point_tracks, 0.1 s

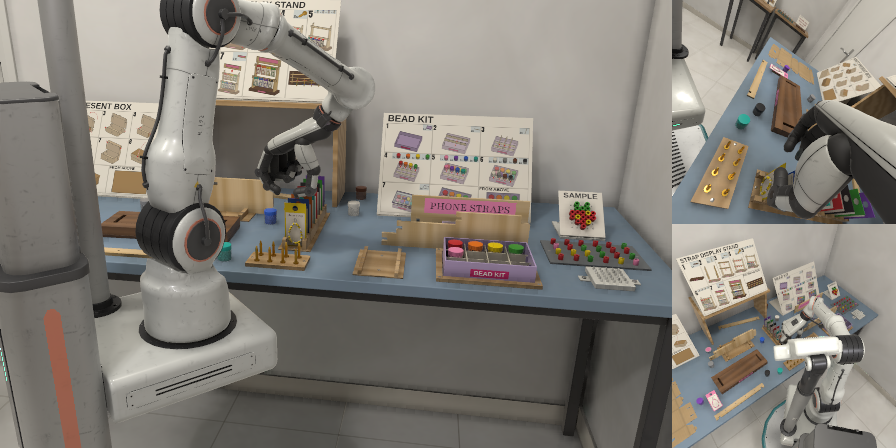R -112 -63 1384, -5 94 33, -93 -17 33, 16, tips 24 40 154, 24 93 156, 9 62 105, -14 57 94, -30 55 84. Base. Camera 543, 1 -94 -34
0: (287.8, 144.5, 1.344)
1: (293.7, 196.8, 1.378)
2: (279.5, 194.5, 1.390)
3: (0.024, 0.040, 0.154)
4: (0.024, 0.093, 0.156)
5: (0.009, 0.062, 0.105)
6: (-0.014, 0.057, 0.094)
7: (-0.030, 0.055, 0.084)
base: (0.000, 0.000, 0.000)

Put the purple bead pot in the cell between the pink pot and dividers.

0: (265.0, 142.3, 1.355)
1: (270.9, 194.1, 1.390)
2: (256.3, 192.0, 1.398)
3: (0.024, 0.040, 0.155)
5: (0.009, 0.062, 0.104)
